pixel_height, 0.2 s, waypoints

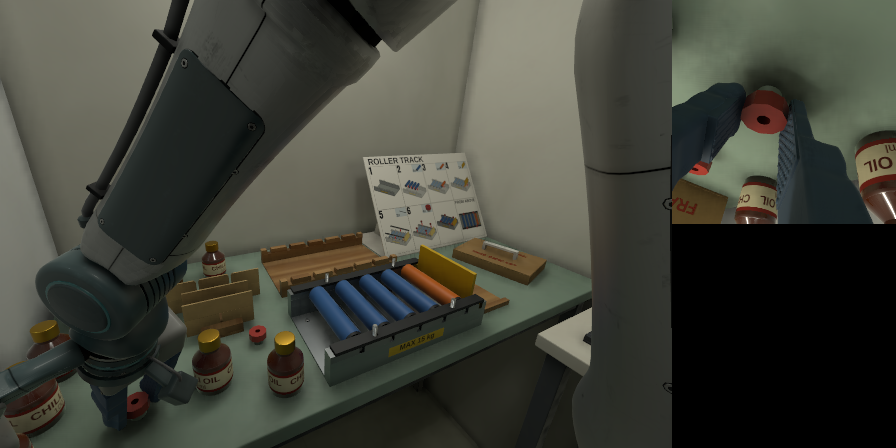R -259 355 270, -35 91 22, -53 0 -85, 29. Base. Camera 377, 1 34 94, 100 -3 0

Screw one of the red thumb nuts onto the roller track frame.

R120384062500500500489 B500500500
